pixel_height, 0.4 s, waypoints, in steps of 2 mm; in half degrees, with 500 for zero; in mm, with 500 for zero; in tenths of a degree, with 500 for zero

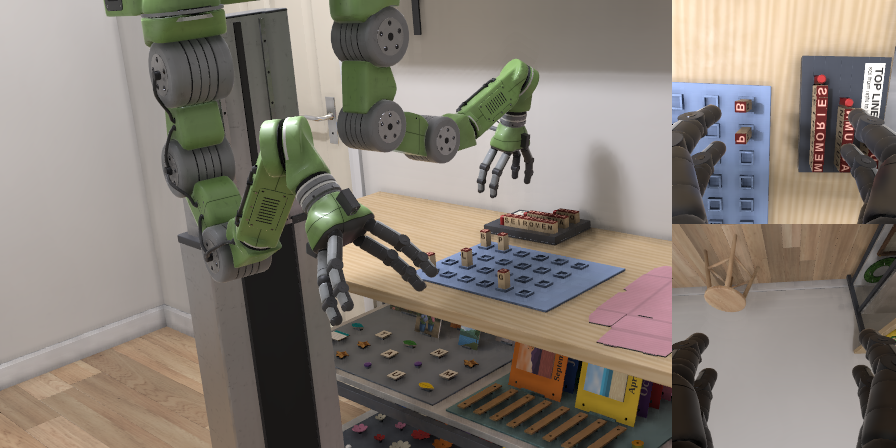R 16 435 1150, 44 71 -55, 77 0 63, 126, tips 18 -74 147, 18 74 147, -18 74 147, -18 -74 147. L 341 568 2141, -14 98 17, 74 -1 67, 111, tips 18 64 147, 18 -63 147, -18 -64 147, -18 64 147. Base. Camera 1518, -3 28 96, 99 10 0

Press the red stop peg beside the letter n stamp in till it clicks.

R382290541500500500500 L489191480494499496498t500500500i500501500m500500500r500500500
